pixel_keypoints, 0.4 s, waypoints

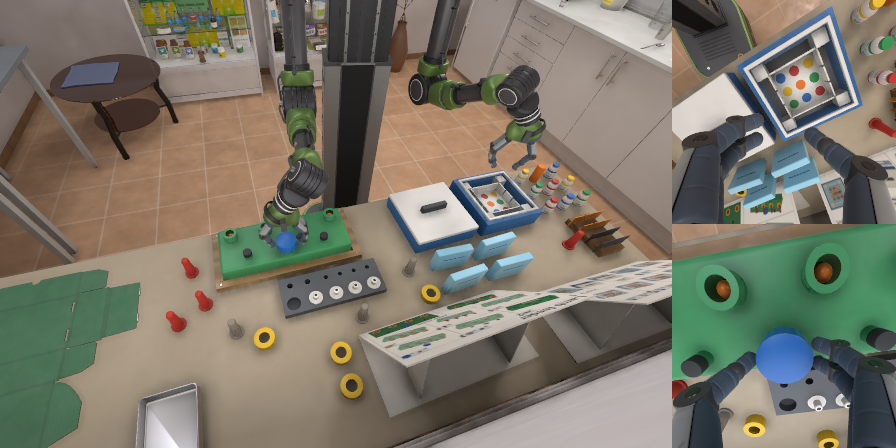R -141 47 880, -3 62 78, 97 -16 17, 59, tips 0 -38 145, 12 38 146, -12 38 147. L 508 -183 941, -4 63 78, 96 24 -15, 44, tips 0 31 145, 12 -30 147, -12 -30 147. Base. Camera 814, 4 -63 -78

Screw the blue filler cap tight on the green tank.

R446482500443542476455506521t500500500i500501500m500501500 L687356500680411499654403501t500500500i500500500m500500500 B500500500
